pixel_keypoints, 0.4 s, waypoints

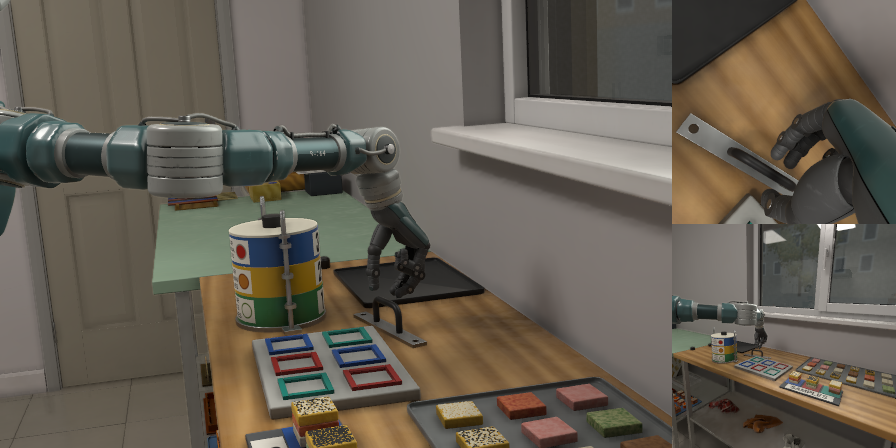R 81 98 1380, -27 96 2, 86 24 45, 27, tips 15 26 124, 23 68 125, 6 68 125, -10 40 66, -22 39 59. Base. Camera 1272, -7 -98 -18

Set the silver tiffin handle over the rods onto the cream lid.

R570501503540605505558612501t500506500i500493500m500493499r500500500l500500500 B500500500
